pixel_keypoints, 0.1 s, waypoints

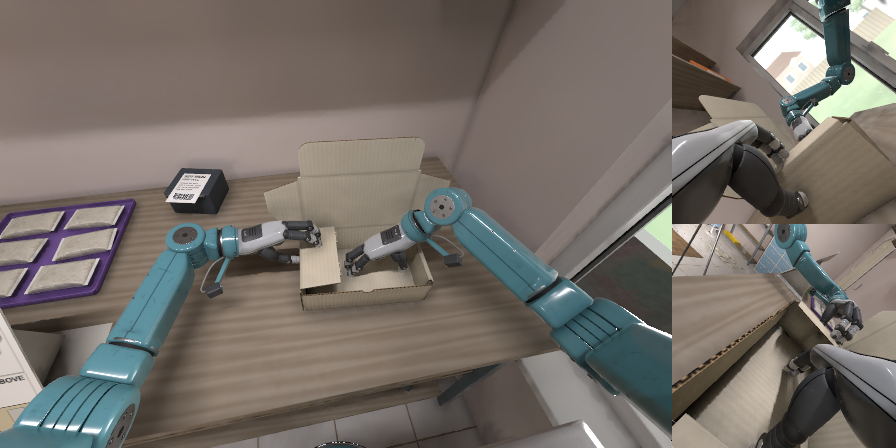R 91 104 639, -3 63 78, -100 3 -6, 96, tips 16 -12 122, 21 106 124, 4 107 126. L -65 56 597, 69 34 63, -68 61 41, 52, tips 15 -14 124, 21 -81 126, 4 -81 126. Base. Head -11 48. Camera 557, 0 -67 -74

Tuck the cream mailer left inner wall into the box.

R548526516563571511516574513t503504501i500499501m499495501 L423513514461553508477533527t501495500i500506499m500506499 B500500500 E500500
